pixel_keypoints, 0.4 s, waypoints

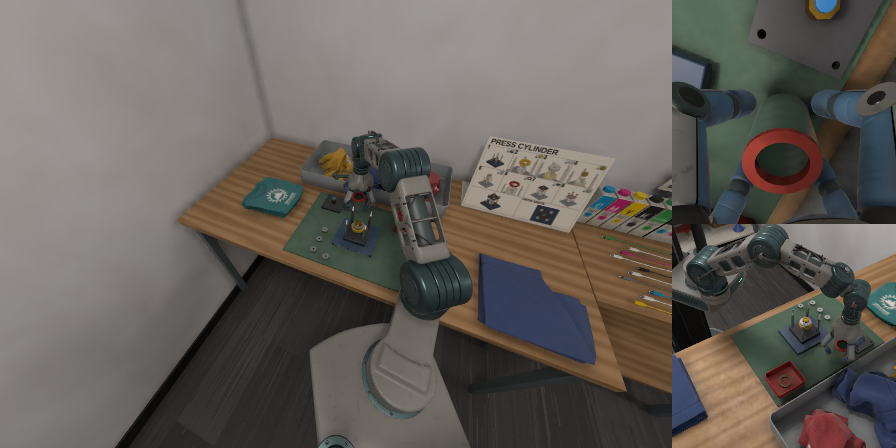R 95 -99 973, 0 65 76, 71 -54 45, 72, tips 0 -45 157, 45 0 157, 0 46 157, -46 0 157. Base. Camera 733, 0 -65 -76

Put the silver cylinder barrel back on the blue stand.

R523433502514472505527459499t500505500i495500500m500496500r505500500 B500500500
